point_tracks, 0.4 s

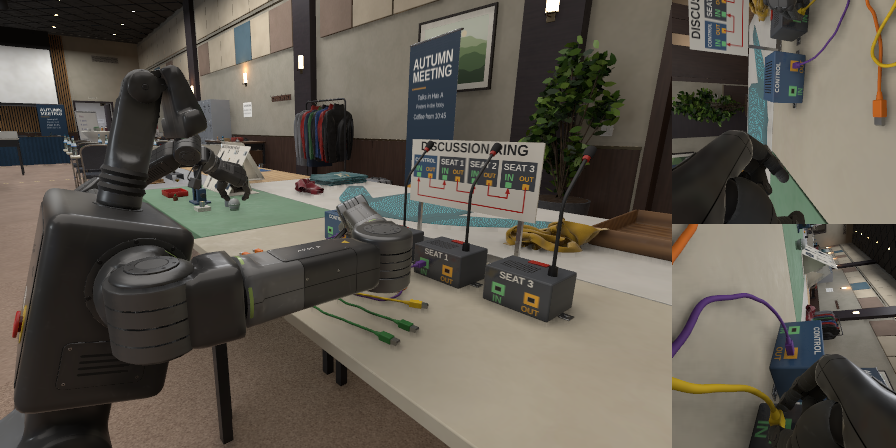R 79 57 1103, 52 56 64, -55 -36 76, 1, tips 14 34 124, 17 56 125, 6 45 63, -10 44 55, -22 42 51. L -305 -81 1166, -12 56 82, -98 4 -18, 19, tips 15 -23 124, 16 -71 125, 6 -43 74, -10 -40 66, -22 -39 60. Base. Camera 365, 0 -97 -24
0: (341.0, 219.1, 1.026)
1: (364.6, 244.4, 1.095)
2: (360.1, 241.4, 1.111)
3: (0.014, 0.034, 0.124)
4: (0.017, 0.056, 0.125)
5: (0.006, 0.045, 0.063)
6: (-0.010, 0.044, 0.055)
7: (-0.022, 0.042, 0.051)
10: (230.9, 169.8, 1.068)
11: (228.2, 196.7, 1.162)
12: (241.4, 196.3, 1.169)
13: (0.015, -0.023, 0.124)
14: (0.016, -0.071, 0.125)
15: (0.006, -0.043, 0.074)
16: (-0.010, -0.040, 0.066)
17: (-0.022, -0.039, 0.060)
base: (0.000, 0.000, 0.000)

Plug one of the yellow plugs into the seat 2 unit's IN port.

0: (343.7, 219.0, 1.026)
1: (365.9, 243.8, 1.099)
2: (361.7, 240.8, 1.113)
3: (0.020, 0.063, 0.111)
4: (0.021, 0.029, 0.111)
7: (-0.021, 0.042, 0.051)
10: (230.9, 169.7, 1.068)
11: (228.2, 196.7, 1.162)
12: (241.3, 196.3, 1.169)
14: (0.015, -0.071, 0.125)
15: (0.006, -0.044, 0.074)
16: (-0.010, -0.040, 0.065)
17: (-0.021, -0.039, 0.059)
